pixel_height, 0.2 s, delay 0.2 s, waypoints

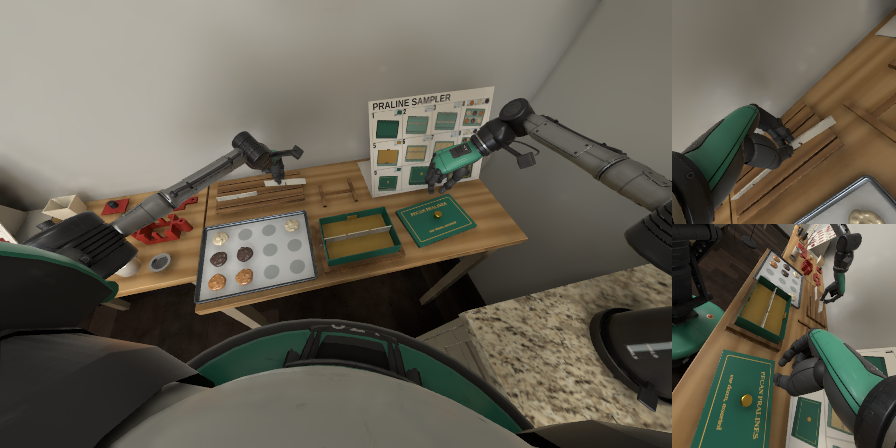R 280 460 425, 1 100 0, -100 1 -4, 4, tips 15 34 125, 16 61 126, 6 44 74, -10 40 66, -21 39 59. L -187 523 530, -1 100 0, 6 0 -100, 0, tips 16 -40 124, 24 -53 125, 7 -53 125, -10 -40 59, -21 -39 54. Base. Head 8 56. Camera 610, 0 83 56, 100 0 0

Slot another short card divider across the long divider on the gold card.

R437189150500502500501t500500500i500500500m499500499r500500500l500500500 L295183097499535499501t502486495i498508497m499508496r499498496l500499499 B500500500
